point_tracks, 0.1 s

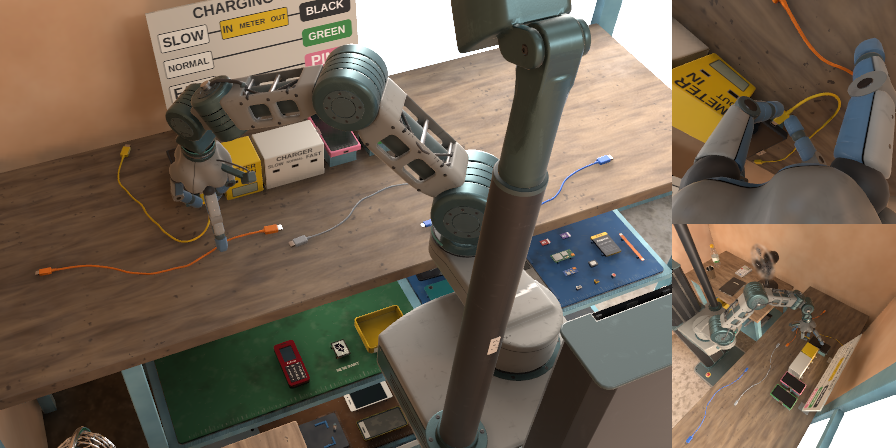R -249 -49 1493, -8 50 86, -93 28 -25, 8, tips 0 -13 158, 110 0 149, 0 14 158, -109 0 149. Base. Camera 1123, 0 -68 -74
0: (199.4, 161.1, 1.389)
1: (211.1, 195.3, 1.496)
2: (196.6, 199.3, 1.489)
3: (0.000, -0.013, 0.158)
4: (0.110, 0.000, 0.149)
5: (0.000, 0.014, 0.158)
6: (-0.109, 0.000, 0.149)
base: (0.000, 0.000, 0.000)

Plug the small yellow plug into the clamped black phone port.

0: (198.8, 160.8, 1.392)
1: (208.4, 195.5, 1.497)
2: (198.2, 198.3, 1.492)
3: (0.000, -0.010, 0.157)
5: (0.000, 0.008, 0.155)
6: (-0.110, 0.000, 0.149)
